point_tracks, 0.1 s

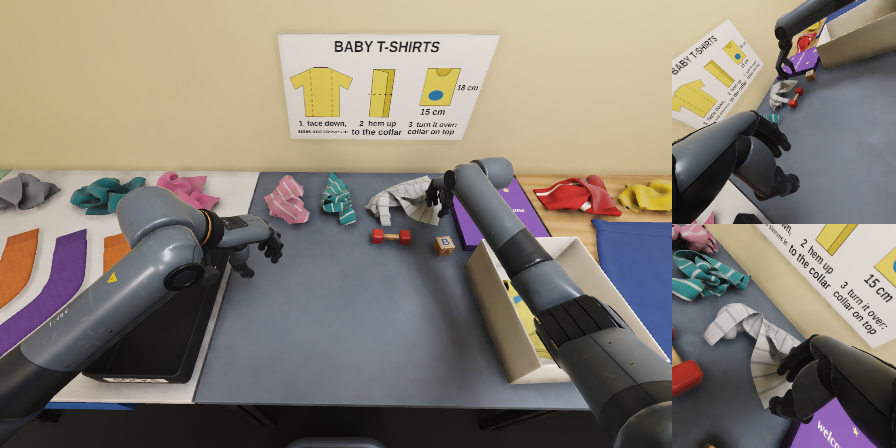R 291 -47 835, 1 68 74, -27 -71 65, 32, tips 17 23 124, 26 71 125, 6 71 124, -15 71 121. L -145 75 556, 1 66 75, -67 56 -49, 36, tips 16 -20 124, 26 -72 125, 6 -73 125, -15 -73 121. Base. Head 0 49. Camera 659, 0 -66 -75
0: (447.3, 173.3, 0.746)
1: (440.5, 212.9, 0.818)
2: (431.5, 200.8, 0.852)
3: (0.017, 0.023, 0.124)
4: (0.026, 0.071, 0.125)
5: (0.006, 0.071, 0.124)
6: (-0.015, 0.071, 0.121)
10: (244.5, 220.2, 0.466)
11: (247.9, 271.2, 0.542)
12: (271.0, 253.2, 0.569)
13: (0.016, -0.020, 0.124)
14: (0.026, -0.072, 0.125)
15: (0.006, -0.073, 0.125)
16: (-0.015, -0.073, 0.121)
base: (0.000, 0.000, 0.000)
head: (0.002, 0.850)

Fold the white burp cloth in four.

0: (444.5, 176.7, 0.766)
1: (437.8, 214.7, 0.838)
2: (429.3, 202.5, 0.872)
3: (0.017, 0.023, 0.123)
10: (244.5, 220.2, 0.466)
11: (247.8, 271.3, 0.542)
12: (271.1, 253.2, 0.570)
15: (0.006, -0.072, 0.125)
head: (0.000, 0.850)
